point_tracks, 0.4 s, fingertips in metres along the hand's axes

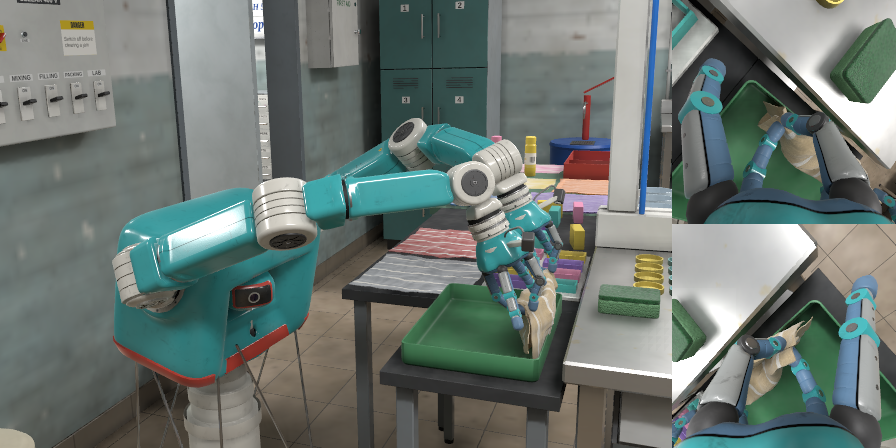R 300 129 1137, 44 90 4, -80 38 46, 0, tips 0 -6 121, 83 0 119, 0 8 121, -75 0 122. L 386 81 1323, 44 90 3, 80 -38 -47, 0, tips 0 5 122, 75 0 122, 0 -8 122, -75 0 122. Base. Camera 509, -3 -97 -24
0: (493.5, 237.0, 1.132)
1: (532.8, 303.6, 1.132)
2: (520.7, 307.8, 1.141)
3 thumb: (0.000, -0.006, 0.121)
4 index: (0.083, 0.000, 0.119)
5 middle: (0.000, 0.008, 0.121)
6 ring: (-0.075, 0.000, 0.122)
10: (518.5, 208.3, 1.319)
11: (552.4, 265.5, 1.319)
12: (542.1, 269.3, 1.328)
13 thumb: (0.000, 0.005, 0.122)
14 index: (0.075, 0.000, 0.122)
15 middle: (0.000, -0.008, 0.122)
16 ring: (-0.075, 0.000, 0.122)
base: (0.000, 0.000, 0.000)

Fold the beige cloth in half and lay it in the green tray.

0: (488.4, 245.9, 1.138)
1: (527.5, 312.2, 1.138)
2: (515.8, 316.2, 1.147)
3 thumb: (0.000, 0.011, 0.109)
4 index: (0.084, 0.000, 0.118)
5 middle: (0.000, -0.017, 0.101)
6 ring: (-0.076, 0.000, 0.122)
10: (513.7, 215.8, 1.326)
11: (547.5, 272.6, 1.325)
12: (537.3, 276.4, 1.334)
13 thumb: (0.000, -0.014, 0.108)
14 index: (0.076, 0.000, 0.122)
15 middle: (0.000, 0.019, 0.100)
16 ring: (-0.076, 0.000, 0.122)
